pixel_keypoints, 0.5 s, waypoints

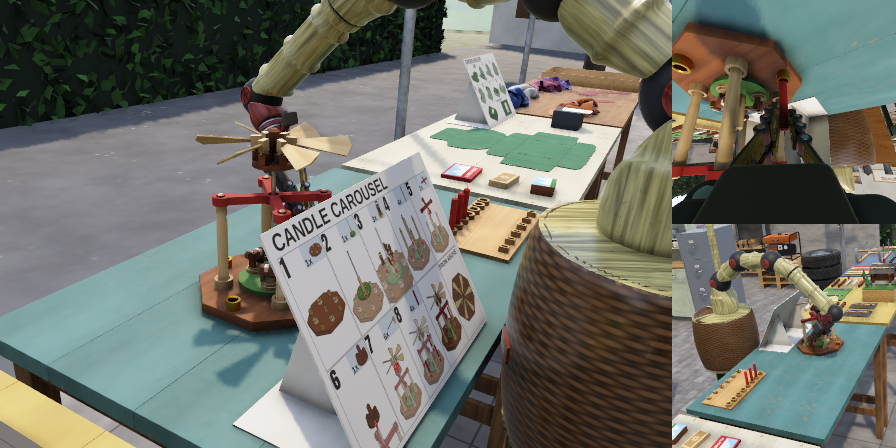R -55 -13 1066, 34 87 -34, 86 -15 48, 12. Base. Camera 500, 5 -93 -38

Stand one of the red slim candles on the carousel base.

R450422507465505510474502504 B500500500
